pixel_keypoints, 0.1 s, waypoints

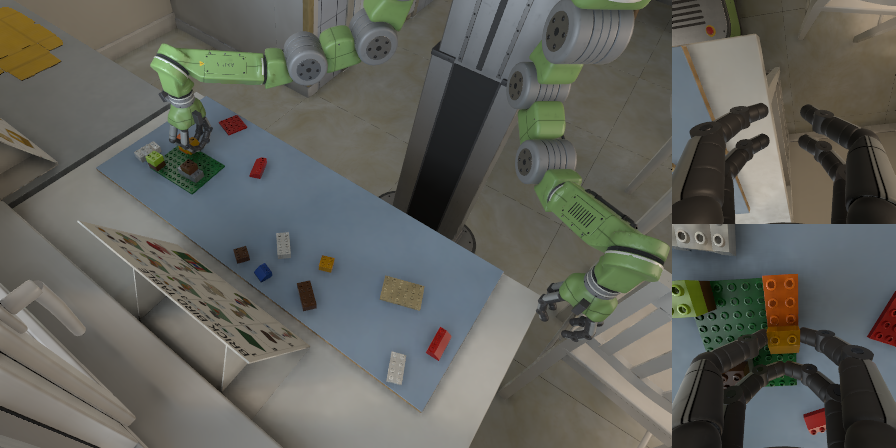R -389 -220 1189, -7 57 82, 58 -64 50, 24, tips 18 -20 146, 18 20 146, -18 5 141, -18 -5 141. L 468 198 899, -6 58 81, 70 60 -38, 32, tips 18 24 146, 18 -24 147, -18 -24 146, -18 24 146. Base. Camera 919, 6 -58 -81

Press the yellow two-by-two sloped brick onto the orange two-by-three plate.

R350329500355385503363376497t500517494i500475489m500486492r500514492 L752601500732652501711628498t500500500i500500500m500500500r500500500 B500501500
